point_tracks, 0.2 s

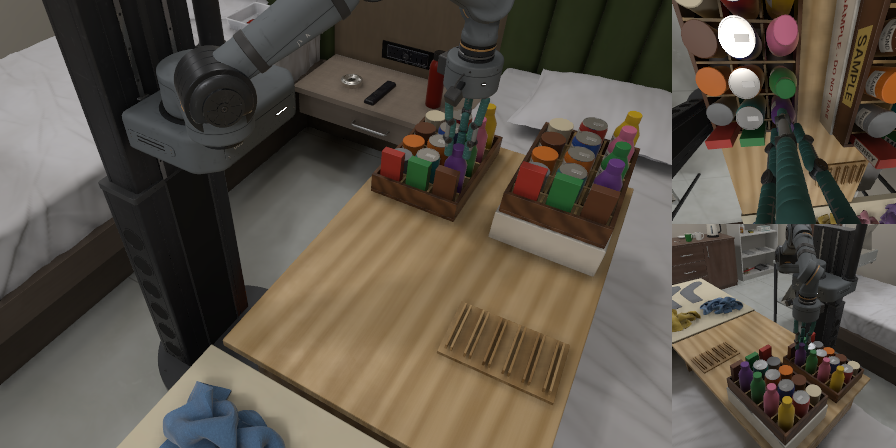R 250 -155 1079, 0 73 68, 98 -13 13, 27. Base. Camera 1562, 0 -73 -69
0: (467.7, 94.0, 0.998)
1: (446.9, 148.2, 1.076)
2: (468.8, 145.7, 1.082)
base: (0.000, 0.000, 0.000)

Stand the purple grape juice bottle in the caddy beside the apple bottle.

0: (467.6, 94.2, 0.998)
1: (444.3, 148.7, 1.076)
2: (471.3, 145.6, 1.083)
